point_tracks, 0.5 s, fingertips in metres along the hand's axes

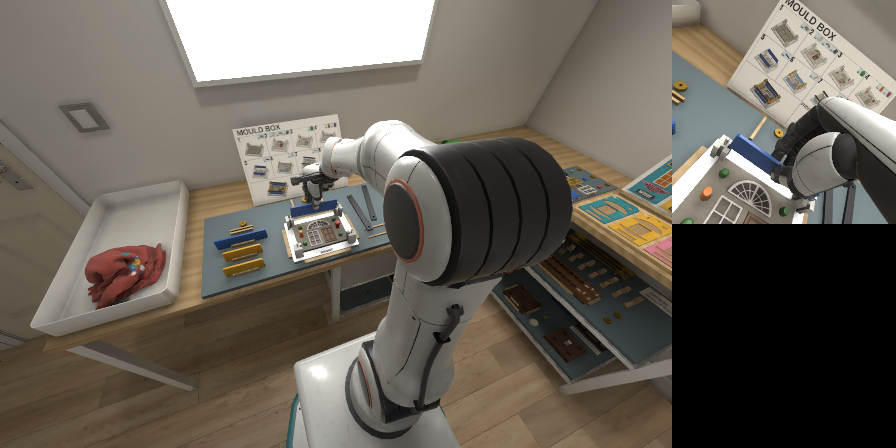R -76 -74 821, -6 67 74, -39 -70 60, 0, tips 22 55 177, 33 77 178, 7 76 178, -14 60 80, -31 59 72. Base. Camera 669, 0 -68 -74
0: (313.1, 173.8, 0.732)
1: (314.3, 203.9, 0.815)
2: (312.4, 200.3, 0.827)
3 thumb: (0.022, 0.055, 0.177)
4 index: (0.033, 0.077, 0.178)
5 middle: (0.007, 0.076, 0.178)
6 ring: (-0.014, 0.060, 0.080)
7 little: (-0.031, 0.059, 0.072)
base: (0.000, 0.000, 0.000)

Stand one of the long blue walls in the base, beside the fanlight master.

0: (310.8, 176.2, 0.736)
1: (313.6, 205.7, 0.819)
2: (311.7, 202.0, 0.831)
3 thumb: (0.023, 0.080, 0.168)
4 index: (0.031, 0.066, 0.173)
5 middle: (0.008, 0.063, 0.171)
6 ring: (-0.014, 0.061, 0.079)
7 little: (-0.030, 0.059, 0.073)
